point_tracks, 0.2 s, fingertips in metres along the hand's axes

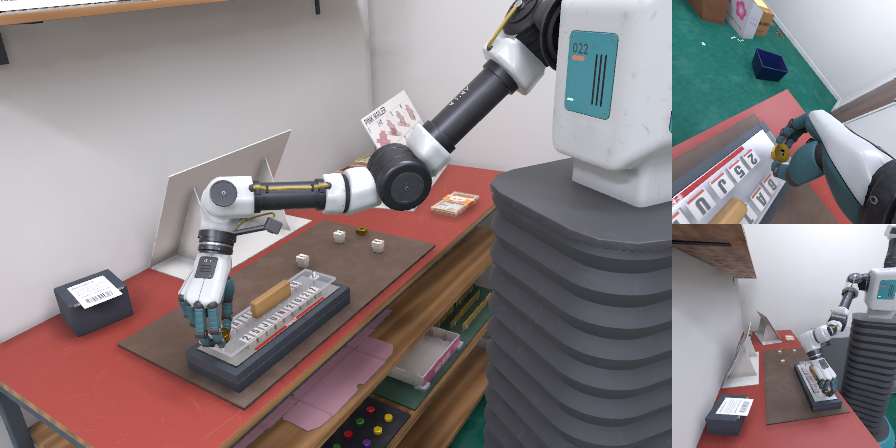R -198 188 981, 7 91 41, -25 42 -87, 26, tips 15 26 124, 24 67 125, 6 68 125, -9 40 65, -22 39 58. Base. Camera 637, -7 -91 -40
0: (208.9, 271.3, 0.931)
1: (226.0, 324.2, 1.001)
2: (214.5, 339.8, 0.960)
3 thumb: (0.015, 0.026, 0.124)
4 index: (0.024, 0.067, 0.125)
5 middle: (0.006, 0.068, 0.125)
6 ring: (-0.009, 0.040, 0.065)
7 little: (-0.022, 0.039, 0.058)
base: (0.000, 0.000, 0.000)

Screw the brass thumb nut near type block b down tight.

0: (208.6, 270.3, 0.932)
1: (223.5, 324.2, 1.000)
2: (216.8, 338.6, 0.961)
3 thumb: (0.015, 0.028, 0.124)
4 index: (0.024, 0.066, 0.125)
5 middle: (0.006, 0.066, 0.125)
6 ring: (-0.010, 0.040, 0.065)
7 little: (-0.022, 0.039, 0.059)
